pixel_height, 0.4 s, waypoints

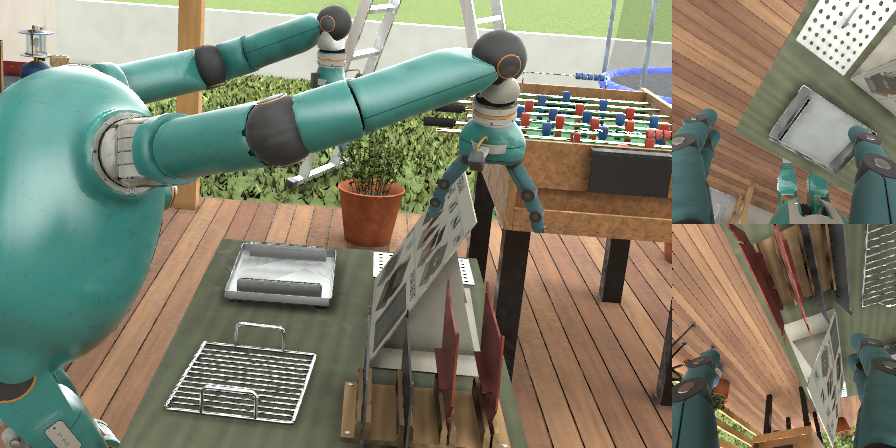R 240 392 1401, 7 97 23, -94 -2 35, 126, tips 0 -75 146, 12 74 147, -12 74 147. L 10 445 2112, 0 100 0, 46 0 -89, 126, tips 0 75 145, 12 -74 147, -12 -74 147. Base. Camera 708, 2 29 96, 100 -7 0

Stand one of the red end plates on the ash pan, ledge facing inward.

R498222308484477501500i500500500 L325135264500500500500 B499500500
